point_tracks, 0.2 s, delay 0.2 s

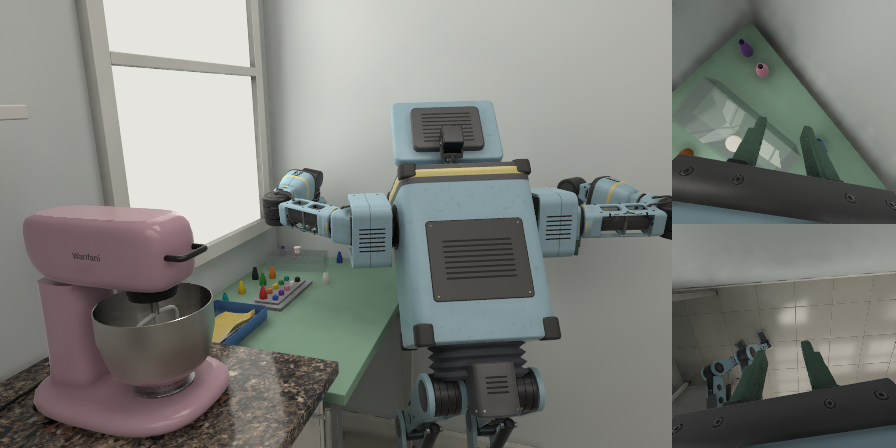R 760 89 1608, 3 97 23, 98 1 -19, 42. L -100 14 1915, -4 88 47, 96 -10 27, 42. Base. Camera 609, -3 -97 -24
0: (569.0, 214.4, 1.580)
1: (556.0, 249.9, 1.614)
2: (576.3, 250.3, 1.602)
10: (310.1, 198.8, 1.859)
11: (317.3, 225.7, 1.924)
12: (301.8, 227.3, 1.907)
base: (0.000, 0.000, 0.000)

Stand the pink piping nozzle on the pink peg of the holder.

0: (569.0, 214.4, 1.580)
1: (556.0, 249.8, 1.614)
2: (576.3, 250.3, 1.602)
10: (301.6, 207.0, 1.894)
11: (308.5, 233.1, 1.960)
12: (293.3, 234.8, 1.941)
